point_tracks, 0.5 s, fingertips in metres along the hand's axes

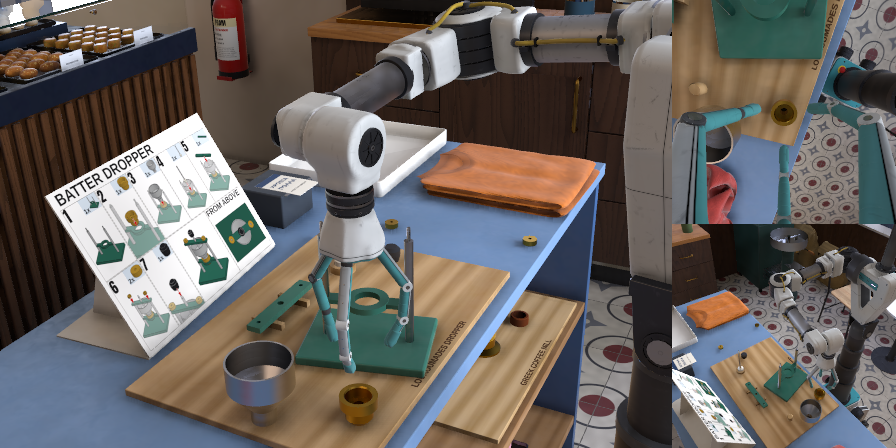R 29 163 1132, 5 90 44, 72 27 -64, 75, tips 0 -44 200, 38 22 199, -38 22 200. Base. Camera 765, -5 -90 -43
0: (352.5, 266.4, 1.079)
1: (331.2, 332.3, 1.162)
2: (383.3, 357.7, 1.101)
3 thumb: (0.000, -0.044, 0.200)
4 index: (0.038, 0.022, 0.199)
5 middle: (-0.038, 0.022, 0.200)
base: (0.000, 0.000, 0.000)

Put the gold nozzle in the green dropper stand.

0: (350.4, 291.6, 1.085)
1: (328.7, 355.3, 1.168)
2: (380.4, 382.5, 1.106)
3 thumb: (0.000, -0.045, 0.200)
4 index: (0.038, 0.023, 0.200)
